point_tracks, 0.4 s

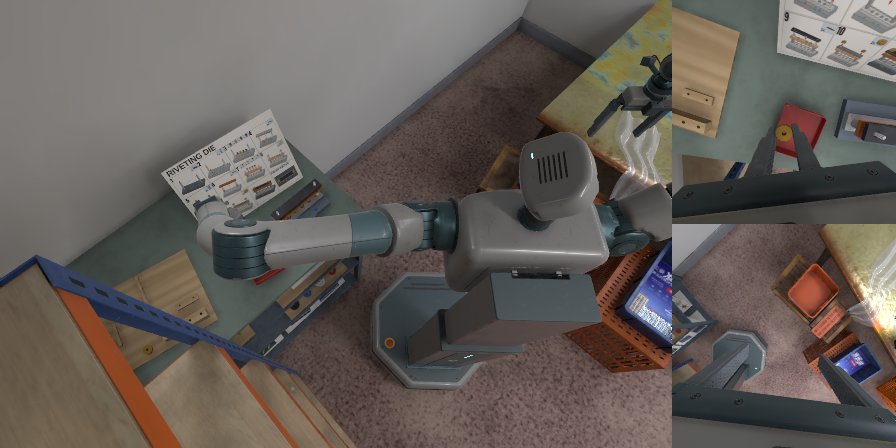R 860 -284 1138, 3 42 91, 100 2 -4, 128. L -323 78 1206, 2 43 90, 51 -78 36, 29. Base. Camera 1253, -3 -42 -91
0: (641.8, 103.2, 1.030)
1: (589.0, 130.8, 1.141)
2: (638.3, 131.1, 1.136)
10: (225.7, 232.0, 1.097)
11: (240.7, 240.9, 1.215)
12: (231.7, 252.9, 1.197)
base: (0.000, 0.000, 0.000)

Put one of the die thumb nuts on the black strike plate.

0: (641.8, 103.2, 1.030)
1: (589.0, 130.7, 1.141)
2: (638.3, 131.1, 1.136)
10: (252.4, 202.0, 1.108)
11: (261.7, 216.6, 1.220)
12: (260.0, 221.9, 1.212)
